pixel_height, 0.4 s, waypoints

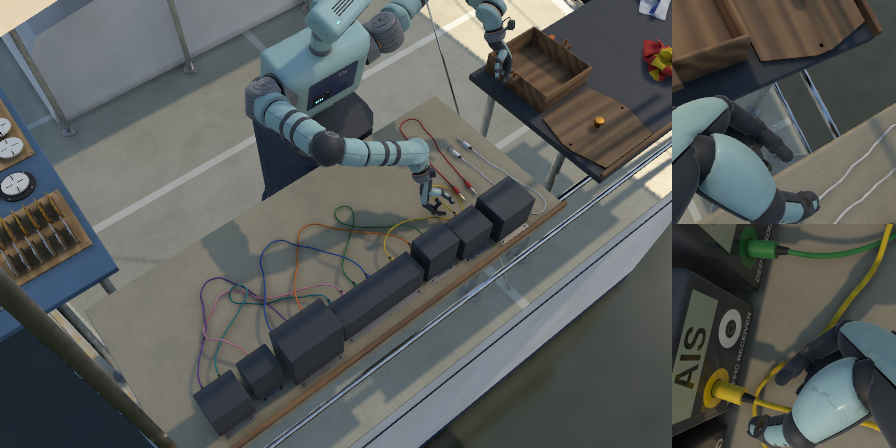R 282 1575 1065, 86 45 -23, -51 77 -39, 19, tips 13 18 105, 13 61 105, 5 36 62. L 462 1408 1427, -18 50 -85, -65 -71 -27, 18, tips 13 -18 104, 13 -61 105, 5 -36 63. Base. Camera 1628, -3 84 54, 100 3 0

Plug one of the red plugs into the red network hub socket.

R436191103500500500499t500500500i500500500m500500499 L500077220500500500499t500500500i500500500m500500500 B500500500
